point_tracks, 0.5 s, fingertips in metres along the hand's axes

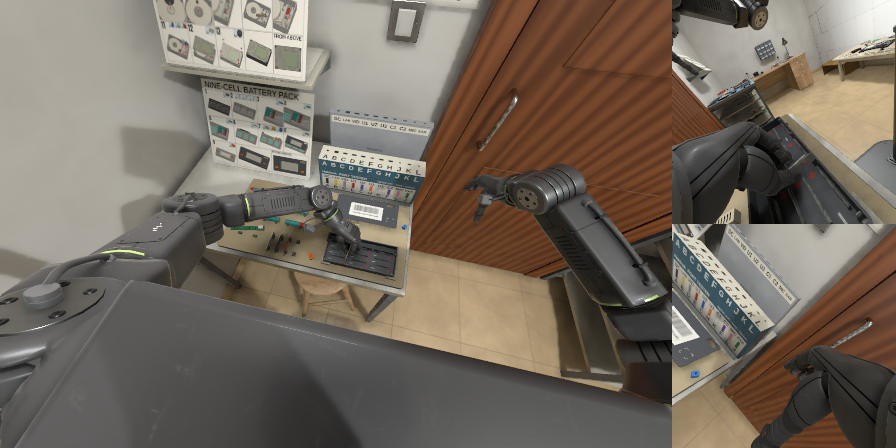R 356 -56 585, 0 50 87, 7 -87 50, 81, tips 13 -10 103, 18 89 104, 3 89 105, -11 90 102, -24 88 86. L 38 88 702, 3 74 67, -94 -21 28, 0, tips 12 -34 104, 19 -44 105, 4 -44 105, -8 -34 52, -17 -33 47. Base. Head 12 60. Camera 694, 0 -50 -87
0: (500.5, 169.1, 0.481)
1: (475.9, 217.9, 0.561)
2: (466.9, 186.4, 0.610)
3 thumb: (0.013, -0.010, 0.103)
4 index: (0.018, 0.089, 0.104)
5 middle: (0.003, 0.089, 0.105)
6 ring: (-0.011, 0.090, 0.102)
7 little: (-0.024, 0.088, 0.086)
10: (347.6, 222.6, 0.622)
11: (344.2, 250.3, 0.705)
12: (350.3, 251.9, 0.699)
13 thumb: (0.012, -0.034, 0.104)
14 index: (0.019, -0.044, 0.105)
15 middle: (0.004, -0.044, 0.105)
16 ring: (-0.008, -0.034, 0.052)
17 little: (-0.017, -0.033, 0.047)
base: (0.000, 0.000, 0.000)
head: (0.211, 1.046)

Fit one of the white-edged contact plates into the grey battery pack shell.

0: (500.5, 169.1, 0.482)
1: (476.0, 217.9, 0.561)
2: (466.9, 186.4, 0.611)
10: (348.8, 223.8, 0.600)
11: (344.8, 248.7, 0.692)
12: (351.1, 250.2, 0.688)
13 thumb: (0.014, -0.048, 0.098)
14 index: (0.018, -0.036, 0.102)
15 middle: (0.004, -0.037, 0.102)
16 ring: (-0.008, -0.034, 0.050)
17 little: (-0.017, -0.033, 0.044)
